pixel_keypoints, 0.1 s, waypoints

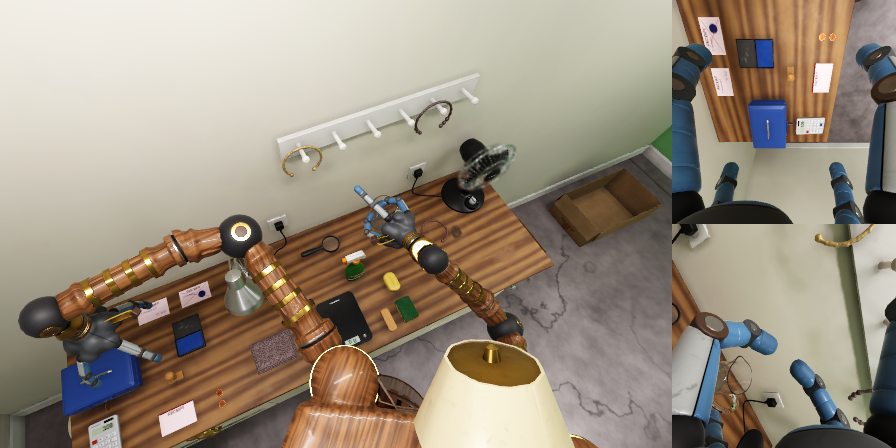R 131 -50 1170, -52 -54 67, 69 -72 -4, 27, tips 0 -24 163, 145 0 159, 0 23 163, -146 0 158. L -584 324 948, 1 48 88, 93 31 -19, 195, tips 0 110 179, 110 0 179, 0 -110 179, -110 0 179. Camera 2357, -1 -48 -88

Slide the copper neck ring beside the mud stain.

R571506514544492524552475520t500500500i501500499m500500500r500500500 L260661499320697499256653499
